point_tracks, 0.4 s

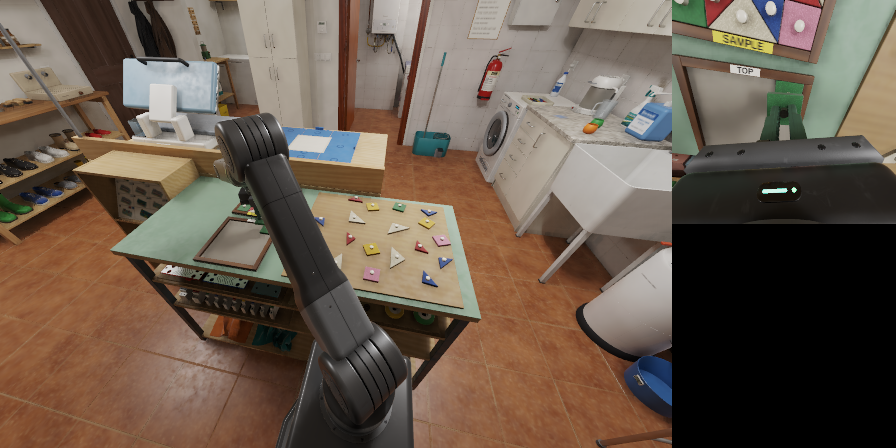R -282 -30 905, 0 74 67, 100 -2 3, 12. Base. Head 11 42. Camera 666, 0 -74 -67
0: (254.2, 189.0, 0.824)
1: (257.1, 215.4, 0.904)
2: (265.6, 215.2, 0.905)
base: (0.000, 0.000, 0.000)
head: (0.198, 0.732)

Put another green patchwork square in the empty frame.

0: (224.2, 198.9, 0.781)
1: (231.6, 225.6, 0.861)
2: (237.1, 225.6, 0.861)
